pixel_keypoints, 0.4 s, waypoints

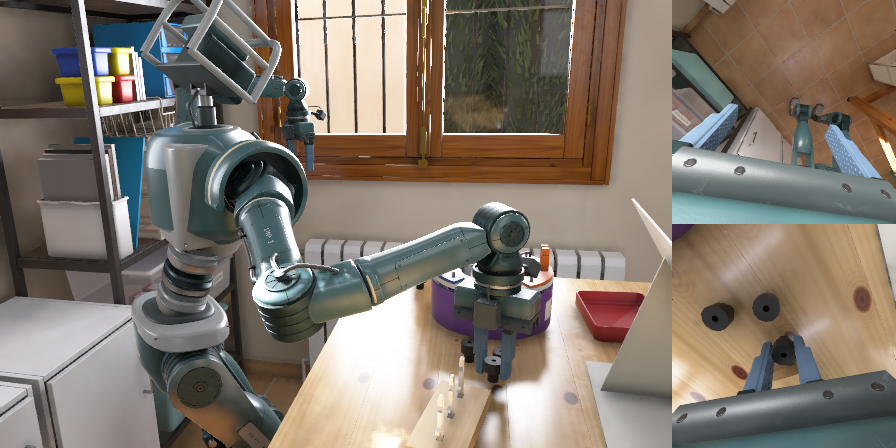R 228 207 841, 2 97 25, 82 13 -56, 25. L -102 -173 1664, 3 96 27, 48 22 -85, 110. Base. Camera 465, -3 -96 -27

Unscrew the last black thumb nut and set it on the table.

R659599501643710498668720504 L462346500 B500500500
